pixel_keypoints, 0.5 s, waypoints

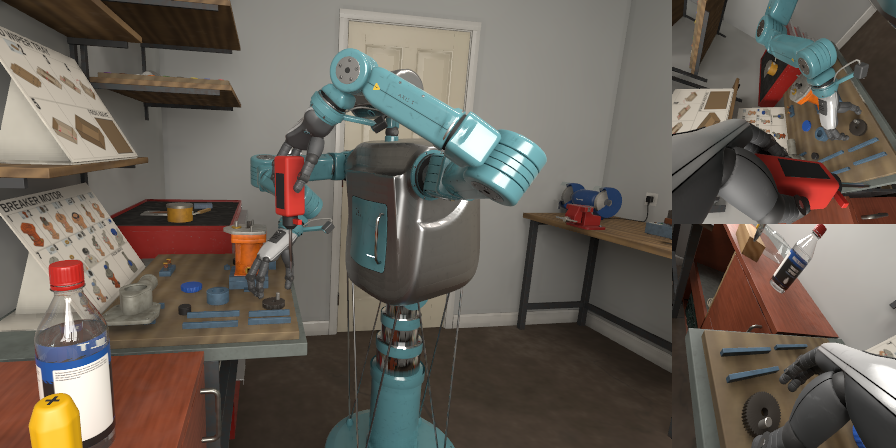R -146 150 937, -3 98 19, -70 11 -70, 67, tips 15 6 125, 21 88 126, 4 88 125. L -84 -75 730, -32 95 -5, 62 17 -77, 36, tips 16 -20 125, 22 -72 126, 5 -71 126. Base. Camera 392, 3 -98 -19

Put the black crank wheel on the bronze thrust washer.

R438538507453605509421619504t500499500i500501500m500500500 L474346500460439508448436492t502473493i498519494m500508498 B500500500
